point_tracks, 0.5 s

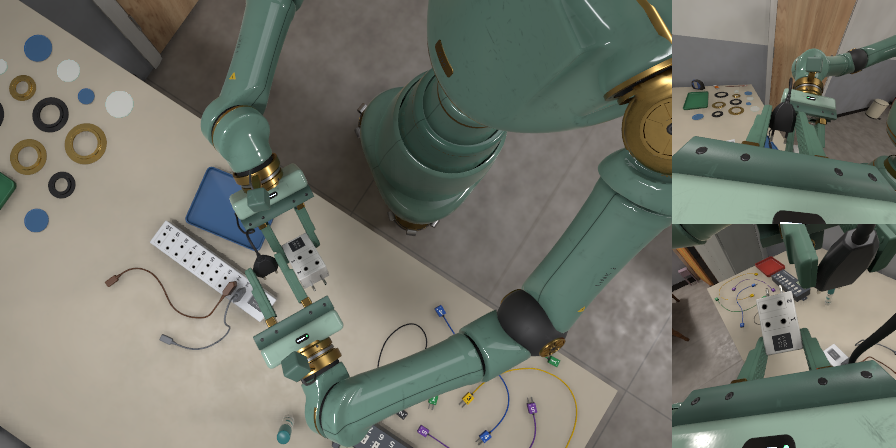R -60 37 745, 37 80 47, -87 48 -12, 44. L -96 63 655, -49 -85 20, 87 -47 13, 34. Camera 994, 0 -9 -100
0: (263.2, 182.1, 0.689)
1: (314.9, 236.5, 0.748)
2: (278.9, 256.1, 0.741)
10: (307.1, 346.8, 0.631)
11: (283.2, 259.3, 0.658)
12: (248.6, 278.1, 0.652)

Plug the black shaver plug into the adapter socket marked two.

0: (263.2, 182.0, 0.689)
1: (312.2, 237.9, 0.748)
2: (281.8, 254.6, 0.741)
10: (307.2, 346.7, 0.631)
11: (280.1, 261.0, 0.658)
12: (251.8, 276.3, 0.652)
